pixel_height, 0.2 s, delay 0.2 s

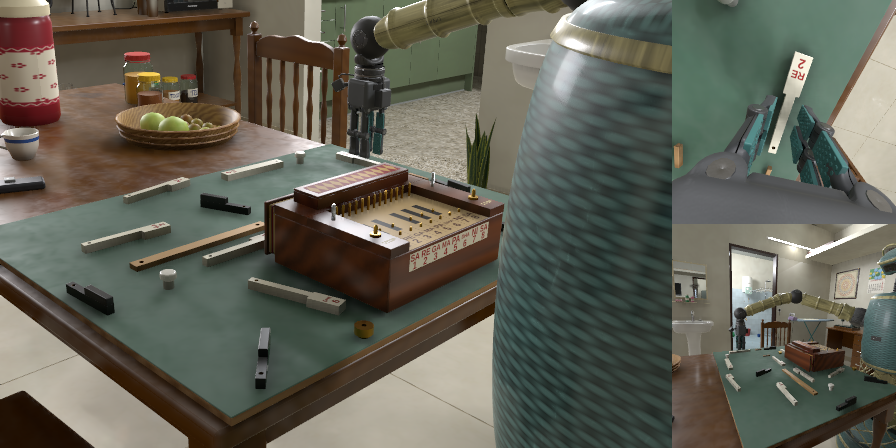R 78 451 1622, 0 100 0, 67 0 74, 31. Base. Camera 508, 1 36 93, 100 -3 0

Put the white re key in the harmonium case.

R365152040 B500500500
